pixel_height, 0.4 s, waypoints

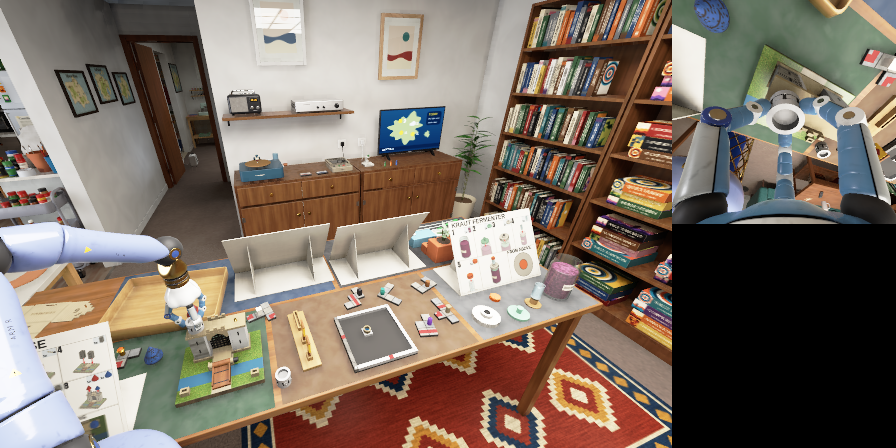R -437 637 598, 1 100 1, 97 -1 25, 38, tips 0 -25 146, 24 15 146, -23 15 146. Base. Camera 801, -1 47 88, 100 2 0

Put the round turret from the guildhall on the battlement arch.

R191319166501600501485t500507497i488491495m513489493 B500500500
